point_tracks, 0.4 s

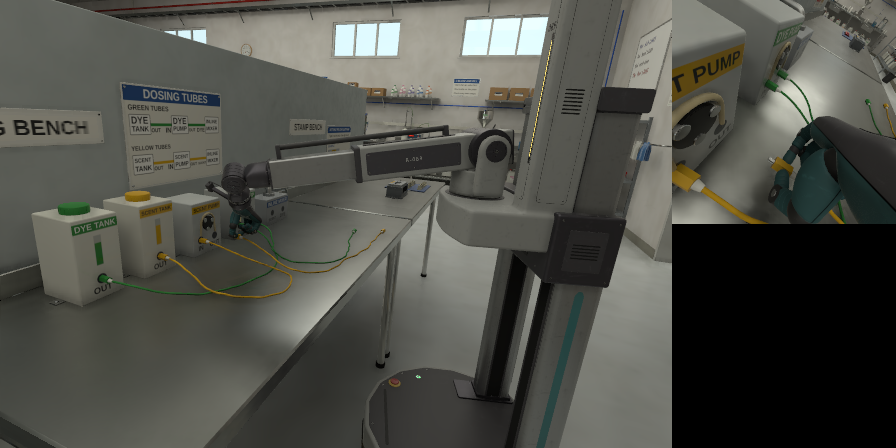R -310 48 1179, -29 94 19, 37 -8 93, 0, tips 18 37 104, 19 60 105, 7 33 70, -8 29 63, -17 31 56. Base. Camera 443, 6 -96 -27
0: (246.0, 202.0, 1.156)
1: (234.9, 238.5, 1.170)
2: (238.7, 237.8, 1.189)
3: (0.018, 0.037, 0.104)
4: (0.019, 0.060, 0.105)
5: (0.007, 0.033, 0.070)
6: (-0.008, 0.029, 0.063)
7: (-0.017, 0.031, 0.056)
base: (0.000, 0.000, 0.000)

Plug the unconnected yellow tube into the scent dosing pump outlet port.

0: (245.4, 202.1, 1.159)
1: (234.3, 238.5, 1.172)
2: (238.2, 237.8, 1.191)
3: (0.018, 0.043, 0.097)
4: (0.020, 0.052, 0.101)
5: (0.007, 0.033, 0.069)
6: (-0.009, 0.029, 0.063)
7: (-0.017, 0.031, 0.057)
